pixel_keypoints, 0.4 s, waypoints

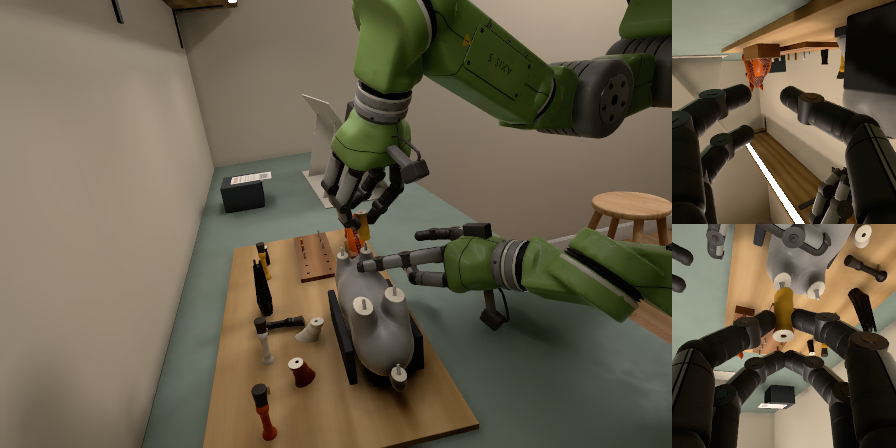R 28 -19 539, -13 71 69, -85 27 -44, 9, tips 18 -12 146, 18 12 147, -18 5 146, -18 -5 145. L 111 45 589, -60 -2 80, -77 26 -58, 21, tips 18 4 145, 18 -33 147, -18 -33 146, -18 107 125. Base. Camera 359, -12 -92 -38

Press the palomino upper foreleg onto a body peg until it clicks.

R536372508525481502512487509t500516493i500477488m500480489r500520489 L645567506564564505584546508t500500500i500500500m500500500r500500500 B500500500
